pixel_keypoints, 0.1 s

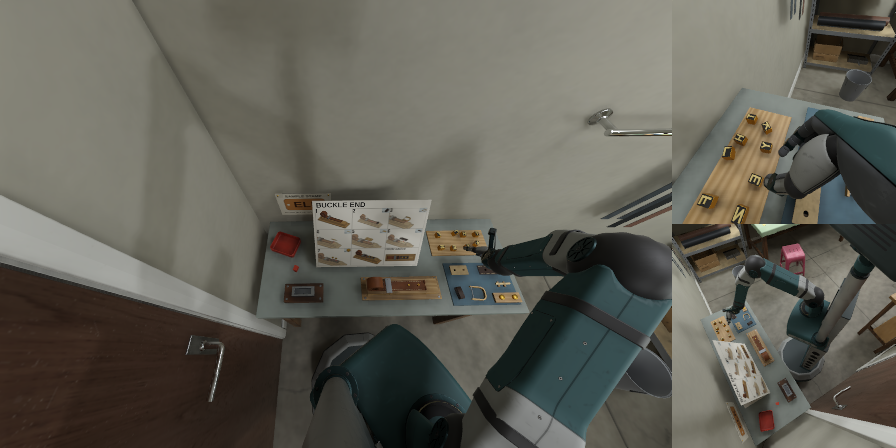R 528 100 872, -29 -10 95, 93 23 30, 18, tips 15 24 125, 15 69 125, 6 44 74. Base. Head 55 60. Camera 904, 0 -50 -87

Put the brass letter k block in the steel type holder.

R665546500630534498639537502t500500500i499501501m500500500 E499500
